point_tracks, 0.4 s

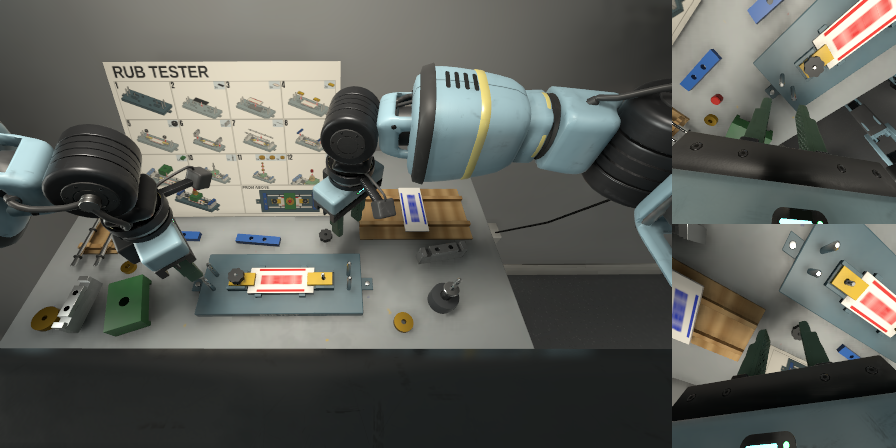R 21 -4 521, 0 56 83, -72 58 -39, 39. L -238 65 454, 0 56 83, 61 66 -44, 33. Base. Head 0 56. Camera 515, 0 -56 -83
0: (348.5, 175.1, 0.422)
1: (357.1, 211.7, 0.533)
2: (334.8, 230.0, 0.510)
10: (146.2, 221.0, 0.354)
11: (194.0, 275.0, 0.442)
12: (181.7, 251.6, 0.466)
base: (0.000, 0.000, 0.000)
head: (0.001, 0.976)

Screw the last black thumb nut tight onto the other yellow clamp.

0: (321.8, 181.7, 0.456)
1: (333.3, 213.3, 0.569)
2: (315.3, 233.3, 0.543)
10: (87.2, 231.0, 0.352)
11: (151.3, 279.9, 0.444)
12: (131.6, 262.6, 0.460)
head: (0.000, 0.975)
